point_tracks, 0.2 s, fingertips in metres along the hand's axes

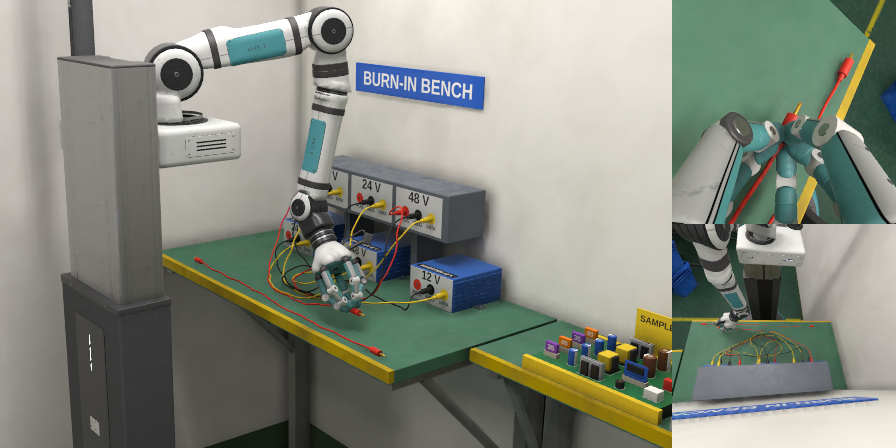R 35 181 2048, 39 87 -29, -90 28 -34, 7, tips 0 -11 145, 10 -3 145, 5 8 144, -6 12 145, -11 -5 145. Base. Camera 752, 1 -97 -25
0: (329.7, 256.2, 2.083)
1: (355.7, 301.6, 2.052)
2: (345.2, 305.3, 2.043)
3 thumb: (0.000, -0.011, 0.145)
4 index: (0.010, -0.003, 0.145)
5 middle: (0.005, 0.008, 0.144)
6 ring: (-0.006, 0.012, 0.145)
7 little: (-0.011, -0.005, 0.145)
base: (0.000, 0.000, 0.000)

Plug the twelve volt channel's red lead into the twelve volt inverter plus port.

0: (333.9, 253.4, 2.079)
1: (361.8, 298.1, 2.055)
2: (354.6, 301.2, 2.046)
3 thumb: (0.000, -0.007, 0.142)
4 index: (0.003, -0.001, 0.141)
5 middle: (0.002, 0.003, 0.140)
6 ring: (-0.003, 0.003, 0.140)
7 little: (-0.004, -0.001, 0.141)
